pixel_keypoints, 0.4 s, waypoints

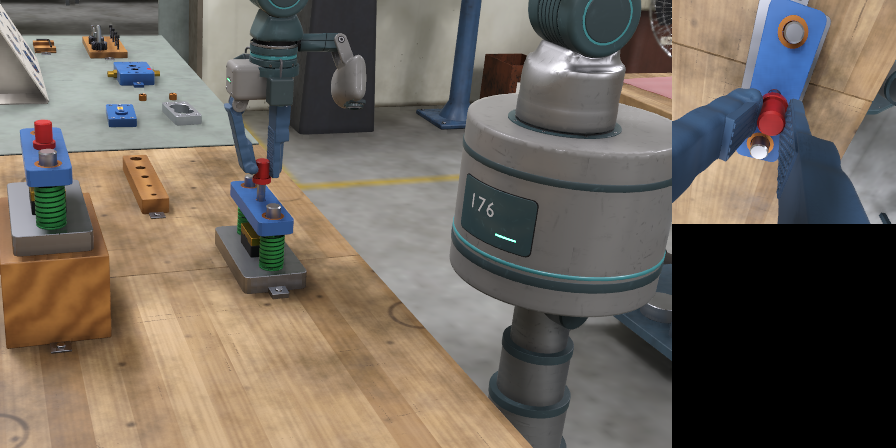R -93 -80 1258, -7 92 38, 94 -7 34, 19. Base. Camera 561, 7 -92 -38

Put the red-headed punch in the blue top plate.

R436299503425425505439423500 B500500500
